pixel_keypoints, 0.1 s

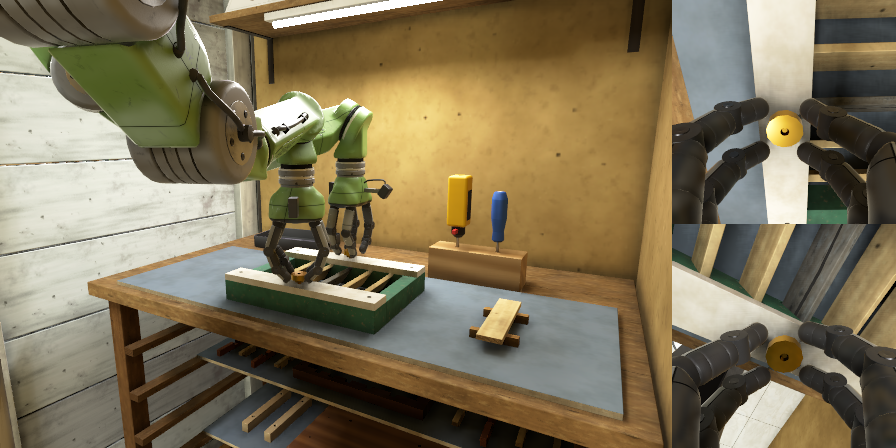R -64 82 761, 1 98 20, 100 0 -5, 20, tips 18 -18 146, 18 18 146, -18 19 147, -18 -19 146. L 30 49 916, 1 98 20, -55 17 -82, 21, tips 18 18 147, 18 -19 146, -18 -18 147, -18 18 147. Base. Camera 310, -1 -98 -20

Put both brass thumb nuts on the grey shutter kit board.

R461466499451565512473570486t500500500i500500500m500499500r500500500 L513447500506535508520531491t500500500i500500500m500501500r500500500 B500500500
